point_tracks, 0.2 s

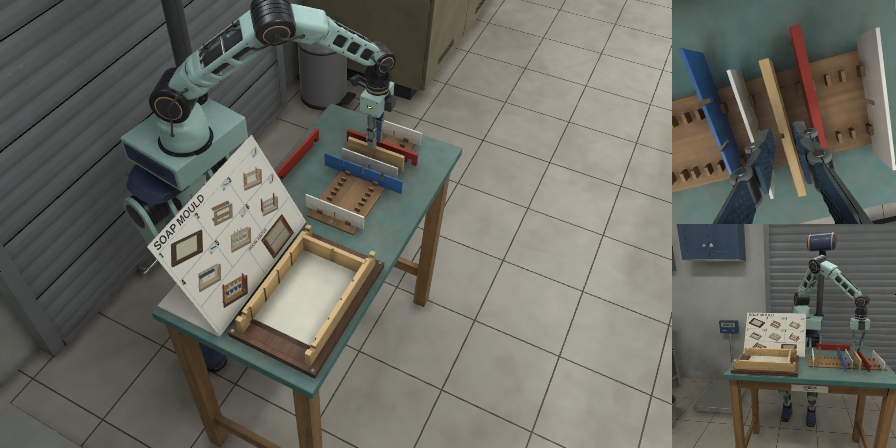R 114 -252 1929, 0 64 77, 48 -67 56, 24. Base. Camera 1395, -1 -65 -76
0: (375.6, 105.3, 1.837)
1: (370.4, 141.8, 1.917)
2: (377.1, 132.7, 1.942)
base: (0.000, 0.000, 0.000)

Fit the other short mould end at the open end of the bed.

0: (375.0, 109.9, 1.852)
1: (369.6, 146.0, 1.931)
2: (376.2, 137.1, 1.956)
